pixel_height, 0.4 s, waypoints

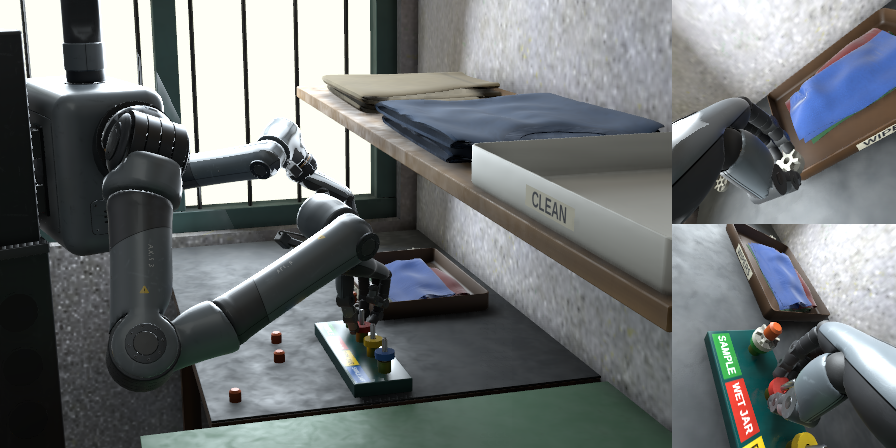R 33 578 1571, 2 100 0, 58 -1 81, 18, tips 16 28 123, 25 61 125, 6 64 124, -14 43 56. L -10 544 1985, 0 100 0, -95 0 -30, 21, tips 17 -26 123, 25 -63 124, 6 -65 124, -14 -43 57. Base. Camera 633, 0 26 97, 100 1 0

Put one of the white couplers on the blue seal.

R360321053500500501504t500497500i500502500m500502500r500500500 L334233088500500500485t501486497i500506499m500511495r500500500 B500500500
